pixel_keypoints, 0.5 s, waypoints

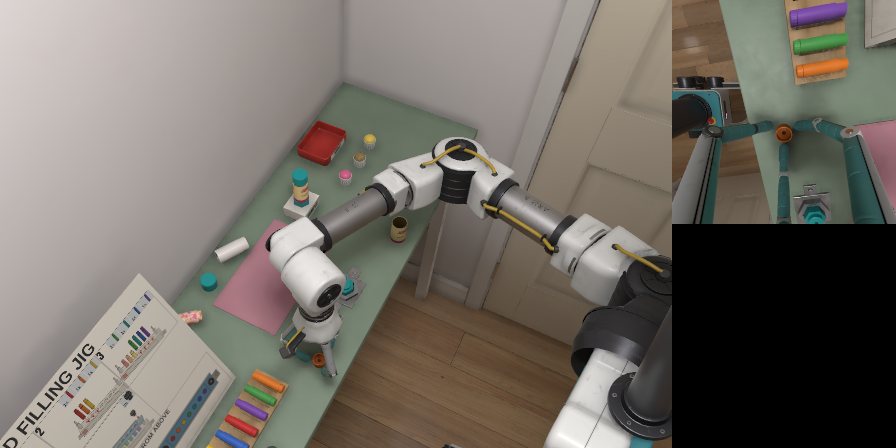R -32 260 1232, 0 59 81, -40 -74 54, 37, tips 0 -25 199, 21 12 199, -21 12 199. Base. Camera 1161, 0 -59 -81

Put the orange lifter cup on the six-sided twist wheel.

R481657501487716502478683499t500504500i498499500m502499500 B500500500
